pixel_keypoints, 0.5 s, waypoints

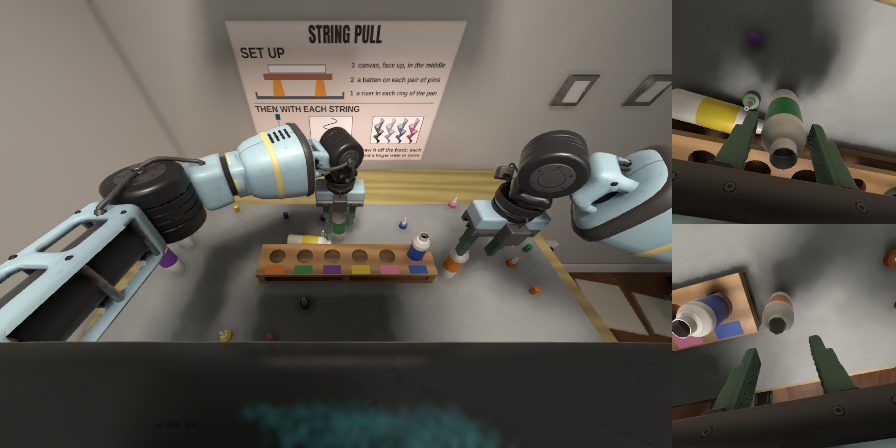R 290 52 464, -1 64 77, 100 1 0, 51. L 9 -12 601, 0 63 78, 100 0 0, 51. Base. Head 0 50. Camera 1407, 0 -64 -77

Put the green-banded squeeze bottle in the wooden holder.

R672477500621536501655536501 L503440502514492500491492501 B500500500
